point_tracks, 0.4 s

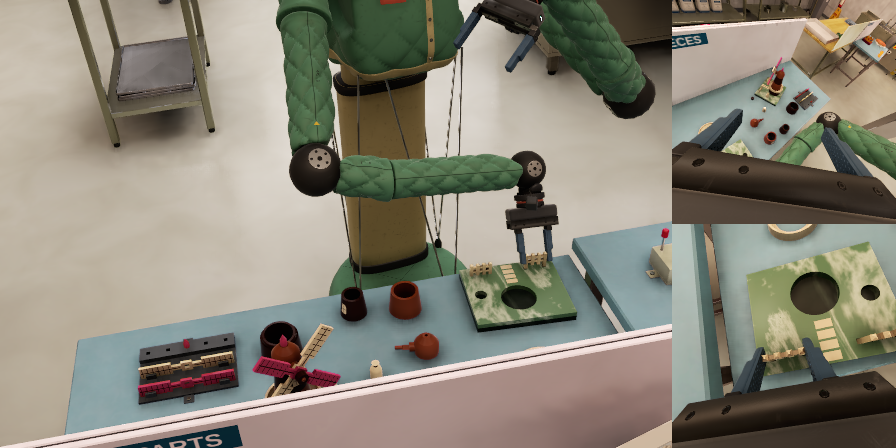R 470 79 1813, 12 99 5, -99 12 -3, 51. L 285 -328 1477, -57 82 -4, -73 -48 49, 110. Base. Camera 1269, -8 -79 -61
0: (529.5, 205.9, 1.807)
1: (549.7, 254.7, 1.814)
2: (520.1, 258.4, 1.812)
10: (518.9, 1.2, 1.482)
11: (456.6, 39.6, 1.510)
12: (512.2, 64.6, 1.445)
base: (0.000, 0.000, 0.000)

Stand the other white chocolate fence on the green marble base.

0: (529.3, 206.8, 1.809)
1: (549.2, 255.6, 1.816)
2: (520.4, 259.2, 1.814)
10: (518.8, 1.0, 1.482)
11: (456.6, 39.6, 1.510)
12: (512.3, 64.6, 1.445)
